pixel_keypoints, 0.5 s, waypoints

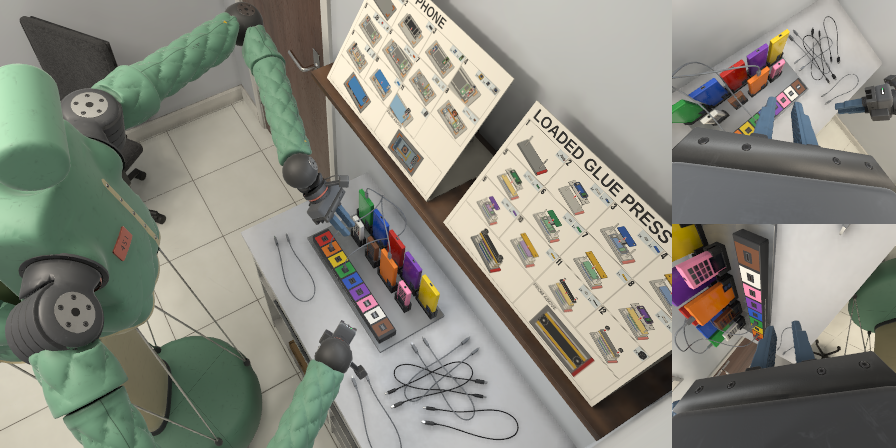R 12 300 1543, 8 -4 100, -51 86 8, 23. L 30 9 1524, 57 68 46, -39 72 -57, 23. Base. Camera 1625, -3 -54 -84

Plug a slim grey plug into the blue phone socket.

R541761487538726489524738485 L475554476504598483507577483 B500500500
